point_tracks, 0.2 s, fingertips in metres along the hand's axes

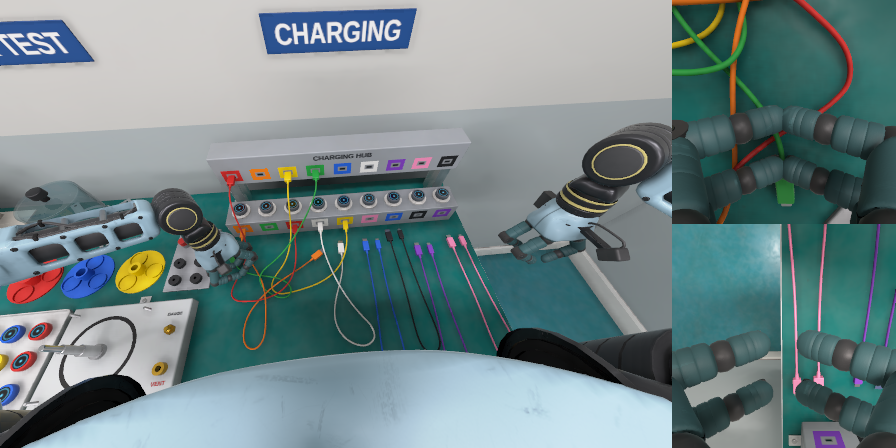R 380 64 447, 2 69 72, -99 9 -5, 14, tips 19 -15 109, 19 15 109, -19 15 109, -19 -15 109. L -239 121 561, 20 65 73, -78 56 -29, 0, tips 19 5 110, 19 -6 110, -19 -6 109, -19 5 109. Base. Head -6 57. Camera 1330, 0 -54 -84
0: (569.9, 211.0, 0.360)
1: (533.8, 254.3, 0.448)
2: (517.6, 255.9, 0.446)
3 thumb: (0.019, -0.015, 0.109)
4 index: (0.019, 0.015, 0.109)
5 middle: (-0.019, 0.015, 0.109)
6 ring: (-0.019, -0.015, 0.109)
10: (210.6, 243.2, 0.473)
11: (236.0, 273.9, 0.558)
12: (243.2, 269.0, 0.564)
13 thumb: (0.019, 0.005, 0.110)
14 index: (0.019, -0.006, 0.110)
15 middle: (-0.019, -0.006, 0.109)
16 ring: (-0.019, 0.005, 0.109)
base: (0.000, 0.000, 0.000)
head: (-0.099, 1.001)

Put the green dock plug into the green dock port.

0: (570.1, 211.1, 0.360)
1: (533.9, 254.3, 0.448)
2: (517.7, 255.9, 0.446)
10: (209.2, 237.3, 0.451)
11: (233.6, 271.5, 0.534)
12: (241.4, 266.5, 0.540)
13 thumb: (0.019, 0.001, 0.107)
14 index: (0.019, 0.000, 0.106)
15 middle: (-0.019, -0.002, 0.106)
16 ring: (-0.019, 0.001, 0.106)
